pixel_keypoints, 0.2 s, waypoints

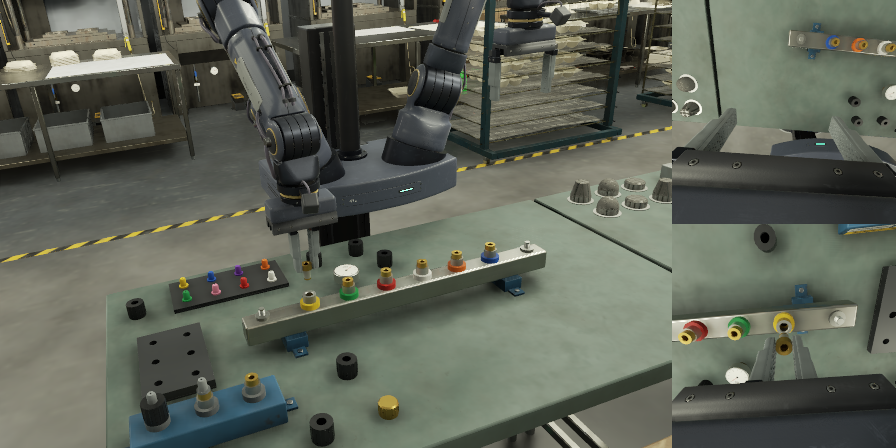R -53 67 987, 6 91 42, -94 20 -29, 19. L 367 -265 1134, 7 91 41, -93 20 -29, 110. Base. Camera 1437, -7 -91 -41

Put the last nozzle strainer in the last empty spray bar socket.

R464469505478561503461567506 L687205500655306500709293500 B500500500
